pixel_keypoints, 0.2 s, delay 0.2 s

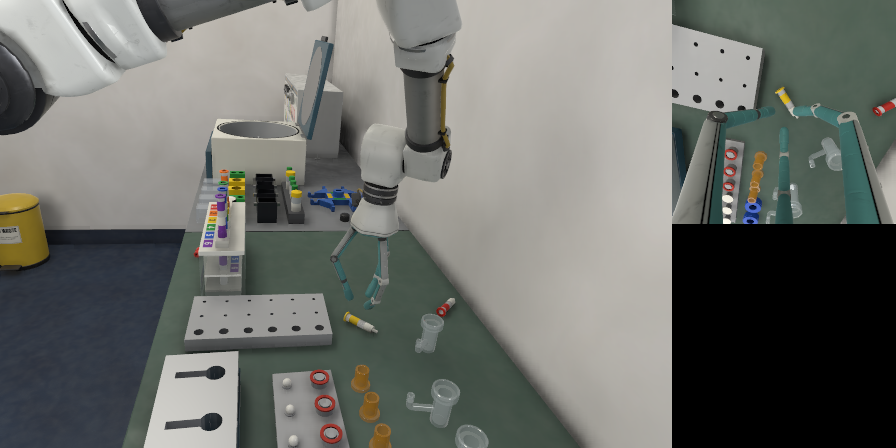R 51 140 841, -12 90 41, 99 16 -7, 32, tips 0 -22 200, 19 11 199, -19 11 199. Base. Camera 541, 8 -91 -40

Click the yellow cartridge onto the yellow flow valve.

R520519514503599513524607500t500500500i500500500m499500500 B500500500
